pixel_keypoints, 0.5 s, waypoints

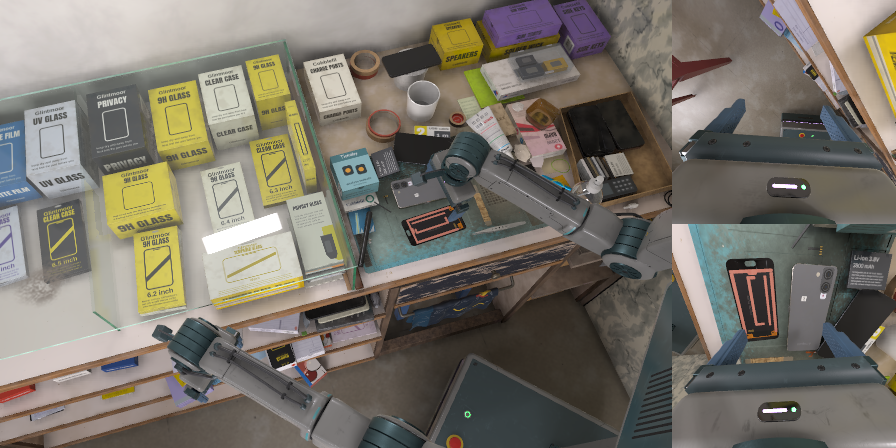R 241 -69 1245, -5 31 95, -38 -89 27, 110. L -229 289 1083, 1 44 90, 49 -78 38, 110. Camera 1166, -1 -44 -90

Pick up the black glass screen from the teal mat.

R606439486608517474586444490 L371695500
